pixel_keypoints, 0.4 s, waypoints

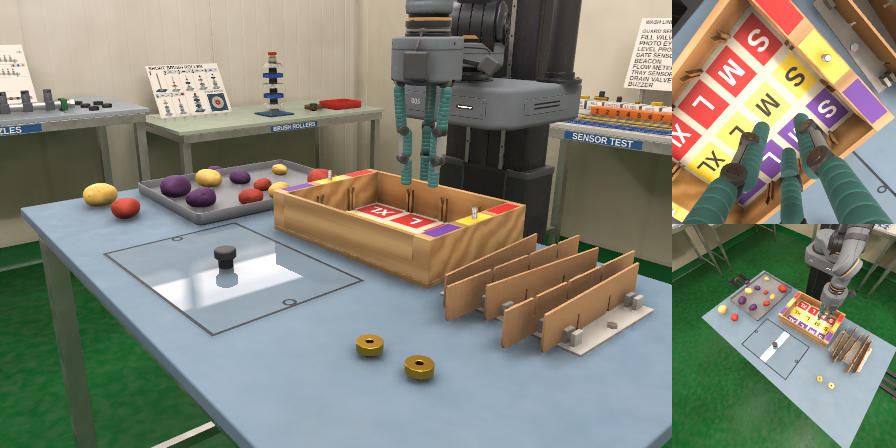R 129 -74 882, 0 95 31, 63 24 -74, 31. Base. Camera 336, 0 -95 -32

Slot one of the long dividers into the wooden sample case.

R588304500 B501611502
